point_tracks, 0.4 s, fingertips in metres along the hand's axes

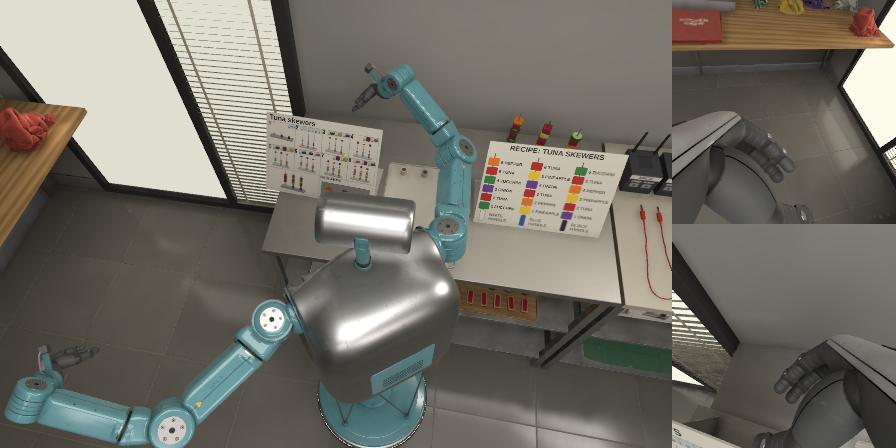R 72 -399 1552, -69 49 54, 26 -52 81, 43, tips 15 18 124, 22 76 125, 4 77 125. L -614 313 1137, 46 -18 87, 87 -13 -48, 36, tips 15 -21 125, 21 -72 126, 4 -72 125. Base. Camera 1433, -6 -52 -85
0: (383.0, 80.6, 1.487)
1: (354.3, 107.1, 1.526)
2: (358.6, 101.1, 1.577)
3 thumb: (0.015, 0.018, 0.124)
4 index: (0.022, 0.076, 0.125)
5 middle: (0.004, 0.077, 0.125)
10: (35.4, 372.8, 1.032)
11: (92.2, 350.3, 1.123)
12: (78.3, 350.1, 1.150)
13 thumb: (0.015, -0.021, 0.125)
14 index: (0.021, -0.072, 0.126)
15 middle: (0.004, -0.072, 0.125)
base: (0.000, 0.000, 0.000)

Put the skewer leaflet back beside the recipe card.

0: (353.6, 86.4, 1.514)
1: (326.1, 112.1, 1.553)
2: (331.3, 106.1, 1.605)
10: (35.4, 373.0, 1.032)
11: (92.2, 350.3, 1.123)
12: (78.4, 350.2, 1.150)
13 thumb: (0.015, -0.022, 0.125)
14 index: (0.021, -0.073, 0.126)
15 middle: (0.005, -0.073, 0.125)
